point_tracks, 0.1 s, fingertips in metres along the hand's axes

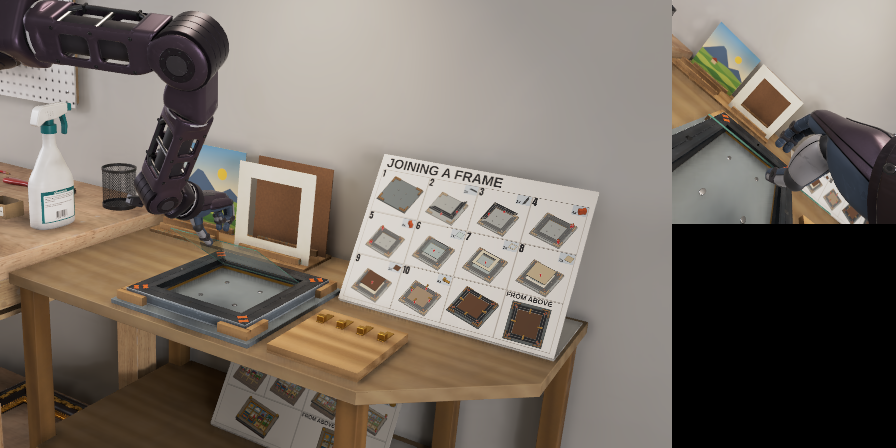R -216 14 1438, 17 75 64, 46 -63 62, 29, tips 13 17 104, 20 58 106, 6 59 105, -8 35 50, -18 34 45. Base. Camera 585, 6 -95 -29
0: (196.5, 178.4, 1.362)
1: (207.3, 239.7, 1.423)
2: (222.5, 222.4, 1.454)
3 thumb: (0.013, 0.017, 0.104)
4 index: (0.020, 0.058, 0.106)
5 middle: (0.006, 0.059, 0.105)
6 ring: (-0.008, 0.035, 0.050)
7 little: (-0.018, 0.034, 0.045)
base: (0.000, 0.000, 0.000)

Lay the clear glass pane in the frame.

0: (193.2, 190.1, 1.362)
1: (201.1, 253.9, 1.416)
2: (219.7, 234.4, 1.453)
3 thumb: (0.013, 0.011, 0.103)
4 index: (0.020, 0.060, 0.106)
5 middle: (0.005, 0.062, 0.105)
6 ring: (-0.008, 0.035, 0.053)
7 little: (-0.018, 0.034, 0.047)
